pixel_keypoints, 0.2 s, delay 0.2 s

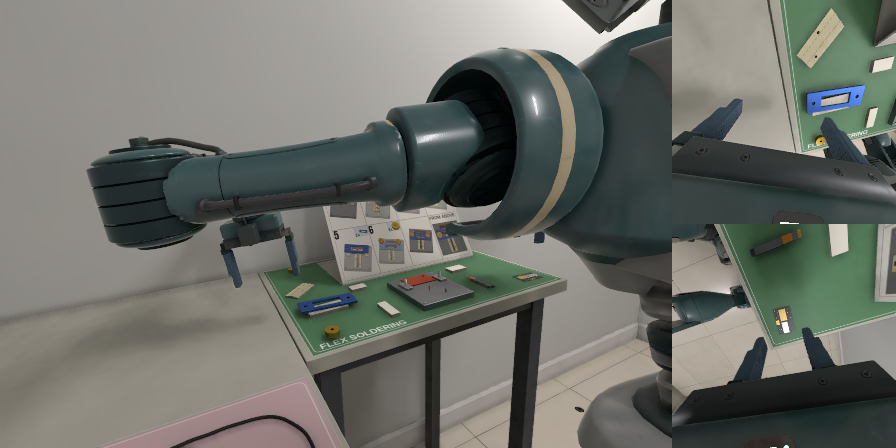R 445 25 731, 6 98 21, -32 -18 93, 50. L -140 102 633, 21 95 23, 98 -21 -5, 110. Base. Camera 1161, -6 -98 -21

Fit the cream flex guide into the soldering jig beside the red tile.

R693438500 L439494569478571542423578582 B500500500
